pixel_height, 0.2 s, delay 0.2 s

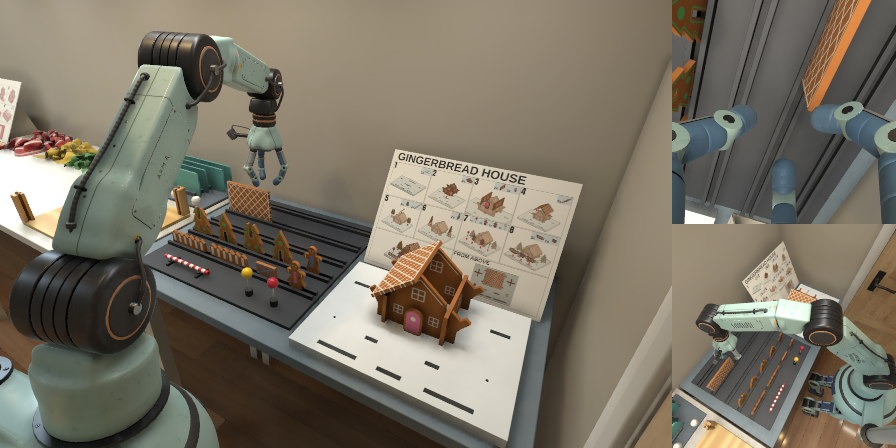R -192 407 985, -6 100 -3, 63 6 78, 43, tips 0 -30 147, 26 15 146, -25 15 147. Base. Camera 573, 0 49 87, 100 -1 0

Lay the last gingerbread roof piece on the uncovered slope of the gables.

R249179139502483493500t500500500i500500500m500500500 B500500500
